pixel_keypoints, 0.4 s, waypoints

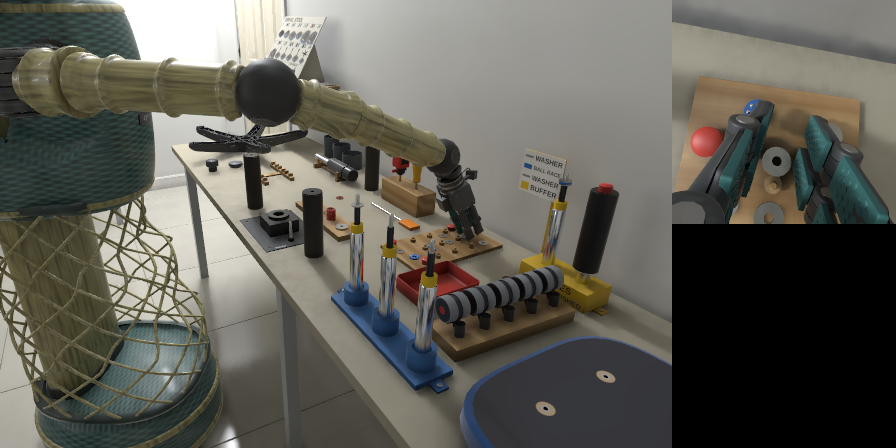R 353 9 1230, 43 74 51, 35 39 -85, 29. Base. Camera 561, 0 -91 -42

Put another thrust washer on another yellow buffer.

R617452500626499497635508503 B500500500
